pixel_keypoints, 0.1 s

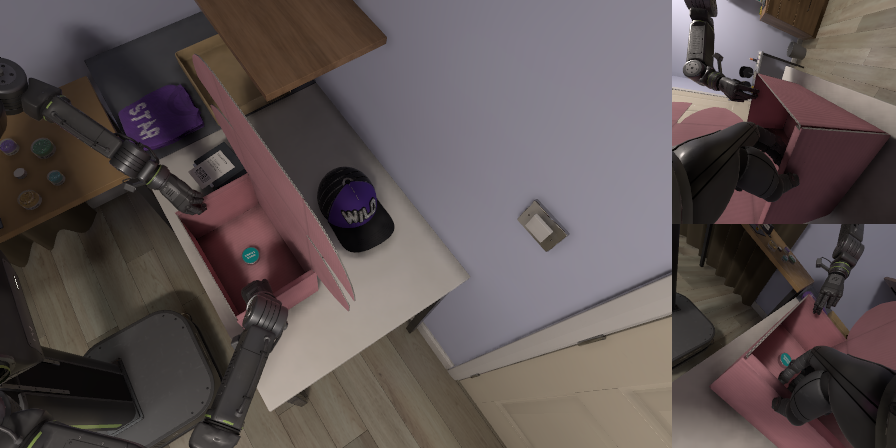R -177 192 1020, 12 43 89, -56 -71 42, 7, tips 11 31 103, 19 51 105, 1 51 105, -9 34 52, -18 33 47. L -355 -53 1133, 45 9 89, -54 -77 35, 7, tips 14 -29 104, 23 -48 105, 8 -48 104, -8 -36 47, -18 -35 43. Base. Camera 1169, 0 -41 -91

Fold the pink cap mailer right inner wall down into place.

R415612491427626503423615496t505528485i498484493m503484491r500500499l500500498 L328459500363465499366473501t502468483i495513495m496516491r500501500l500501501 B500500500
